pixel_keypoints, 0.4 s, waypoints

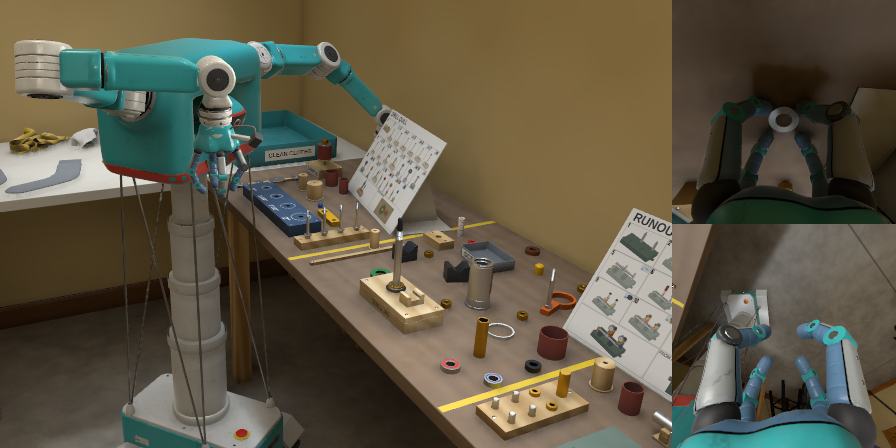R -230 -73 1353, -3 93 38, -94 10 -33, 42, tips 0 -28 123, 28 0 123, 0 28 123, -28 0 123. L 158 -167 2432, -2 92 38, 91 18 -38, 40, tips 0 27 123, 27 0 123, 0 -27 123, -27 0 123. Base. Camera 771, 3 -93 -38

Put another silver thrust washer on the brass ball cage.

R380353500399441501364445499t500499500i500500500m500501500 L545381501553432500534428502t500500500i500500500m500499500r500500500 B500500500
